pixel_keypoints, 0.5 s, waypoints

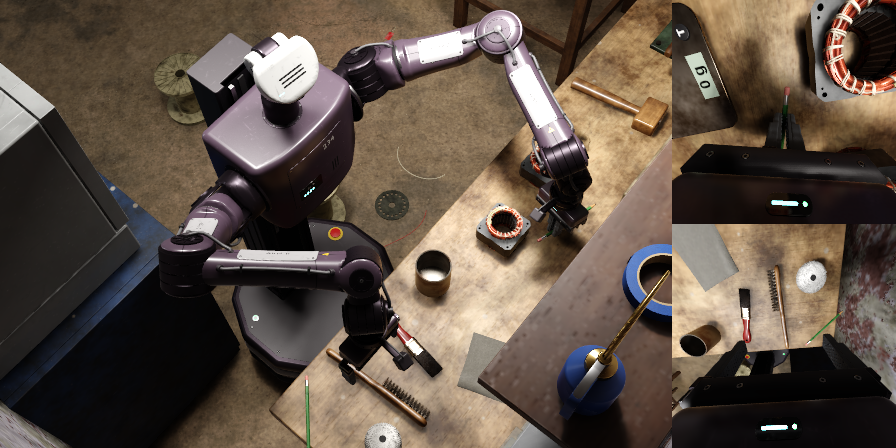R 66 246 1513, 8 47 88, -66 69 -30, 110. L 498 11 1830, 6 53 84, -55 -69 47, 6. Camera 1698, -9 -47 -88

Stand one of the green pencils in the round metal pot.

R531659500556656500512731500 L718430463702489453710496455
